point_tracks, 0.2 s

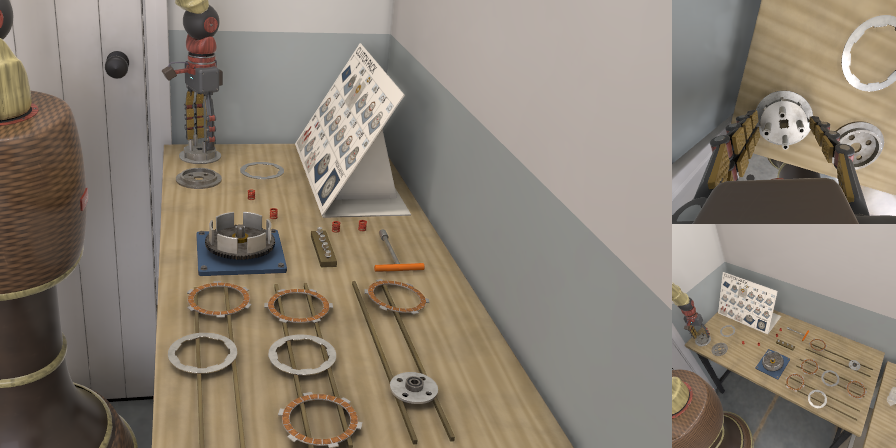R -323 -210 1923, -6 90 43, 54 40 -74, 75. Base. Camera 1544, 6 -90 -44
0: (201.0, 87.9, 1.871)
1: (193.5, 130.1, 1.959)
2: (209.8, 142.5, 1.888)
base: (0.000, 0.000, 0.000)

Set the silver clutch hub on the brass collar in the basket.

0: (200.9, 87.9, 1.870)
1: (195.3, 131.3, 1.950)
2: (207.7, 141.0, 1.896)
